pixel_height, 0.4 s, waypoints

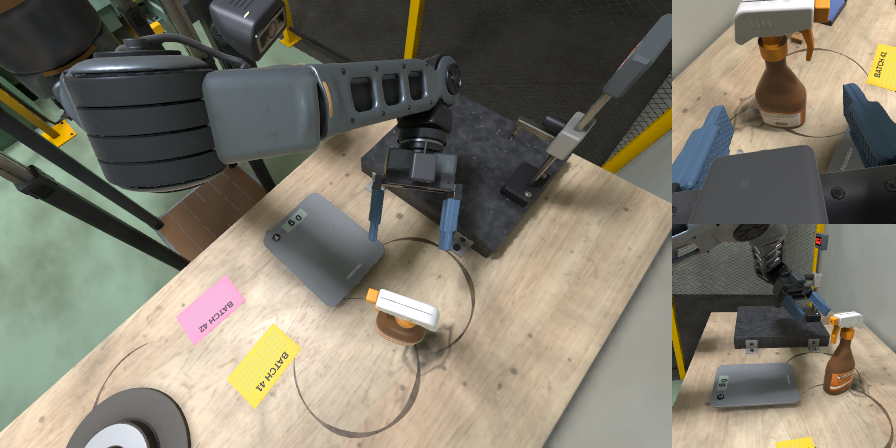R 68 422 173, -17 42 -89, -99 -9 14, 94. Camera 614, -9 90 43, 100 10 0

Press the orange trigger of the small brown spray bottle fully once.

R414256188486504493500
